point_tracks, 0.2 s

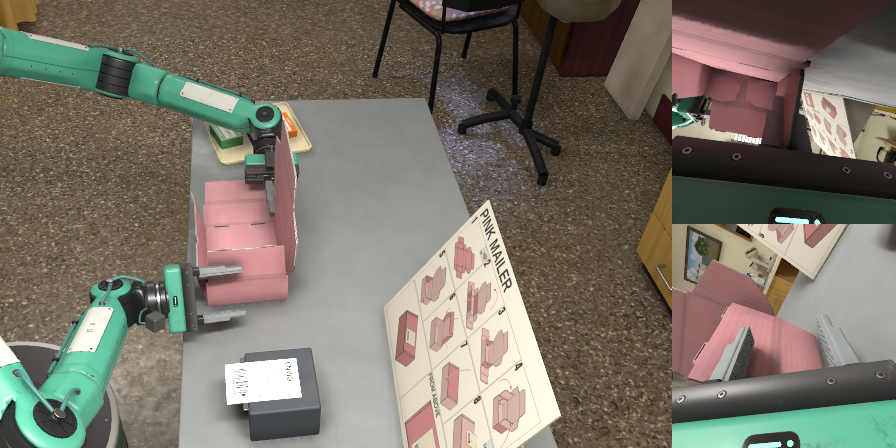R -172 117 1318, 97 -10 24, 7 99 12, 66. L -125 -30 1557, 12 90 -43, 98 -3 20, 3. Base. Camera 1847, 5 -75 -66
0: (165.8, 298.6, 1.290)
1: (233.9, 265.9, 1.313)
2: (238.2, 314.3, 1.323)
10: (269.5, 158.2, 1.608)
11: (279.8, 208.2, 1.559)
12: (268.8, 208.6, 1.555)
base: (0.000, 0.000, 0.000)

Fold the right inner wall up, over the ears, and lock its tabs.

0: (166.7, 287.1, 1.316)
1: (233.4, 254.6, 1.338)
2: (238.0, 303.8, 1.346)
10: (270.5, 158.9, 1.610)
11: (280.6, 209.2, 1.562)
12: (268.2, 209.5, 1.557)
